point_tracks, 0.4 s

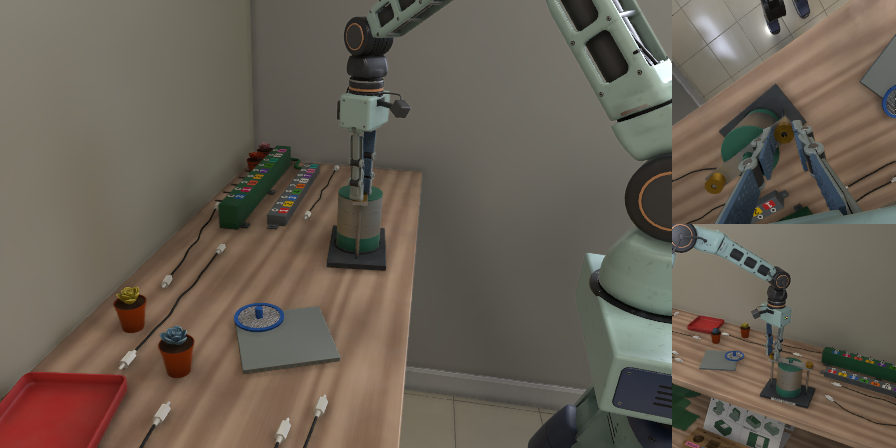R 49 -73 1084, -3 92 40, -46 34 -82, 26. Base. Camera 1391, 3 -91 -40
0: (363.2, 125.1, 1.036)
1: (365.0, 182.3, 1.103)
2: (355.0, 189.0, 1.065)
base: (0.000, 0.000, 0.000)

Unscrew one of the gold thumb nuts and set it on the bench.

0: (363.3, 124.5, 1.037)
1: (355.5, 181.9, 1.101)
2: (364.2, 188.1, 1.069)
